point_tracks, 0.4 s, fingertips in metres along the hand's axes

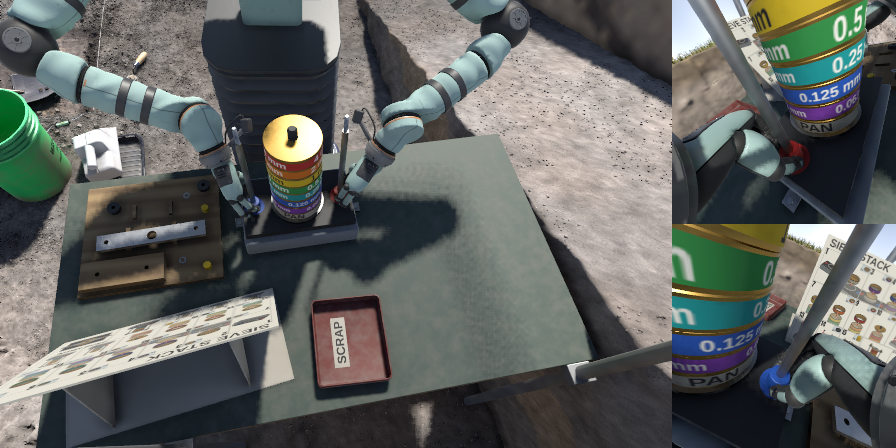R -179 -47 896, 36 39 85, 11 89 -45, 19, tips 8 24 103, 21 54 105, 4 56 105. L 11 -73 918, -42 29 86, 36 -82 45, 20, tips 17 -24 104, 14 -57 104, 2 -55 104. Base. Camera 1587, 4 -46 -89
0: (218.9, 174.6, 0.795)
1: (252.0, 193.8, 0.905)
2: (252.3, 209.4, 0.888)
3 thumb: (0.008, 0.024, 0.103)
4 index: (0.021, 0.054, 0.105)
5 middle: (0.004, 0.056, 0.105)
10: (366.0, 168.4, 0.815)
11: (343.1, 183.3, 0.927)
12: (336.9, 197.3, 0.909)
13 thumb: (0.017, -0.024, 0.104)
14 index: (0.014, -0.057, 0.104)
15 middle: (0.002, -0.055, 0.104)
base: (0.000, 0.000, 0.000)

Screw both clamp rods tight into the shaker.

0: (219.8, 169.9, 0.800)
1: (253.7, 197.2, 0.901)
2: (251.3, 206.6, 0.890)
3 thumb: (0.019, 0.055, 0.089)
4 index: (0.017, 0.034, 0.096)
5 middle: (0.004, 0.044, 0.099)
10: (364.3, 172.7, 0.809)
11: (343.5, 186.3, 0.922)
12: (337.4, 193.8, 0.913)
13 thumb: (0.013, -0.056, 0.089)
14 index: (0.017, -0.033, 0.095)
15 middle: (0.004, -0.045, 0.100)
